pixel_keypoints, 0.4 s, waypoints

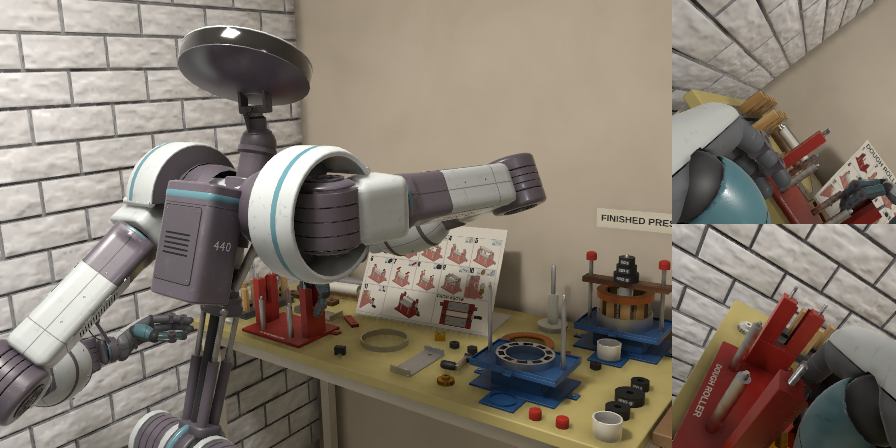R -60 224 1790, -9 94 32, -63 -30 72, 34, tips 28 32 154, 30 83 155, 6 89 154. L -397 273 1688, 100 -1 2, 2 23 -97, 60, tips 21 -18 153, 30 -98 155, 6 -98 154. Base. Camera 675, -5 -98 -20

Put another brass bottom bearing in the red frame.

R481542496484609494470596497t499500500i500500500 L301656500344664502350648498t500500500i500500500m500500500 B500500500
